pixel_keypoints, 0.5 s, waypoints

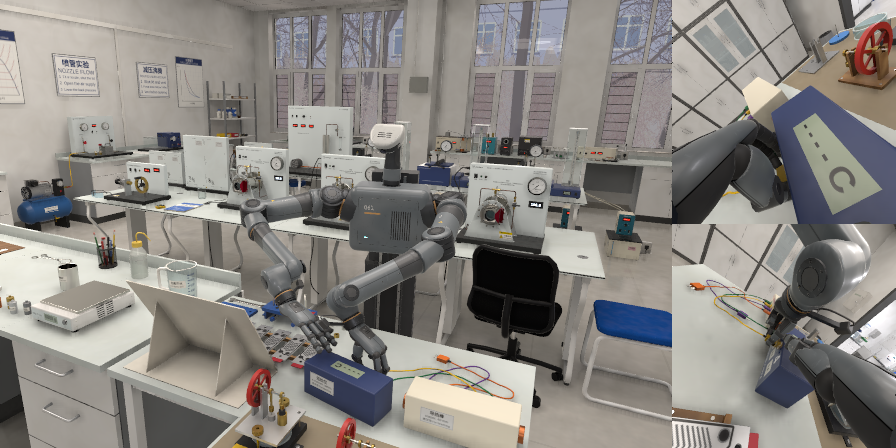R -80 352 1339, 10 99 13, 68 3 -73, 29, tips 58 103 74, 33 144 95, 6 152 102, -22 144 97. L 87 415 1264, -2 98 22, -83 -14 54, 24, tips 13 -28 123, 25 -68 125, 6 -69 125, -14 -43 56. Base. Camera 780, 2 -97 -26

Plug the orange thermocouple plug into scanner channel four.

R466619502466676500475680505t500500500i500499501m500500500r500500500 L532662499522716502541727496t503507501i500495500m500490499r500502508 B500500500
